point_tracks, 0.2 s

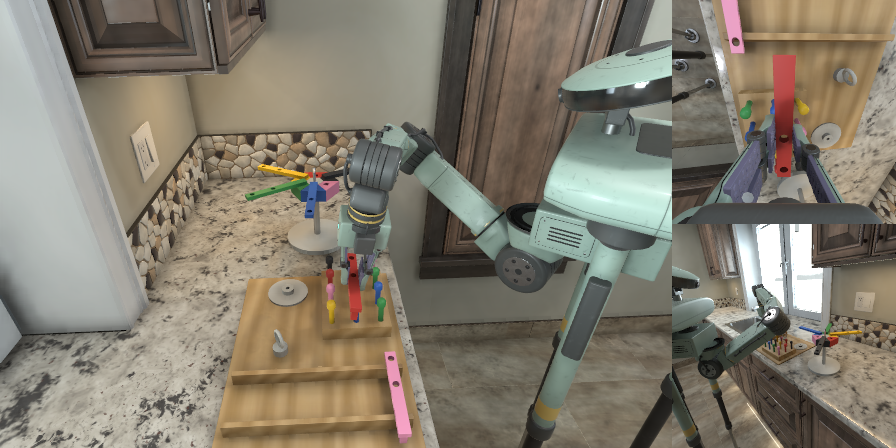R 34 98 790, -11 76 64, -99 -8 -8, 19. Base. Camera 654, -2 -85 -52
0: (362.3, 226.5, 0.713)
1: (362.8, 275.2, 0.791)
2: (342.5, 273.7, 0.788)
base: (0.000, 0.000, 0.000)

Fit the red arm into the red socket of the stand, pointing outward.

0: (372.0, 204.1, 0.747)
1: (366.6, 252.7, 0.824)
2: (352.0, 251.0, 0.822)
